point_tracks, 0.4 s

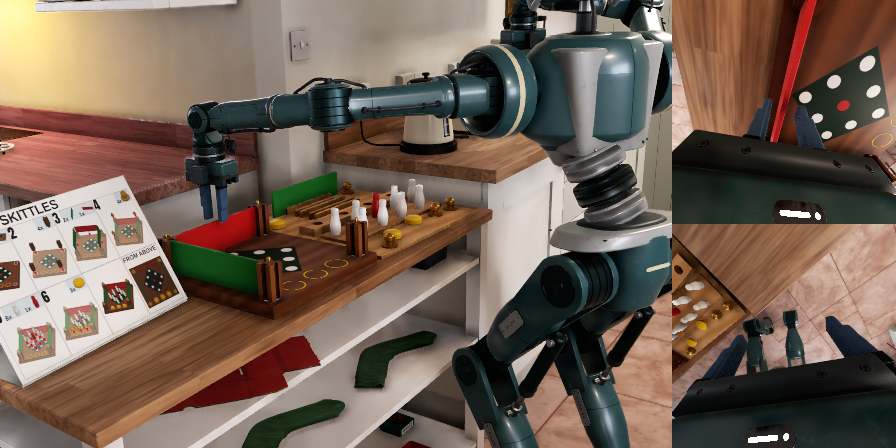R 472 -370 1945, 4 95 30, 89 -17 43, 110. L -257 -20 1638, 5 95 30, 80 14 -58, 33. Base. Camera 1295, -4 -95 -30
0: (522.3, 28.5, 1.909)
1: (500.5, 79.5, 1.917)
2: (540.6, 74.9, 1.973)
10: (209.2, 158.7, 1.602)
11: (223.5, 215.3, 1.622)
12: (205.8, 212.0, 1.653)
base: (0.000, 0.000, 0.000)

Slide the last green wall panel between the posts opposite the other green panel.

10: (220.4, 143.2, 1.634)
11: (234.7, 198.8, 1.656)
12: (217.4, 195.7, 1.687)
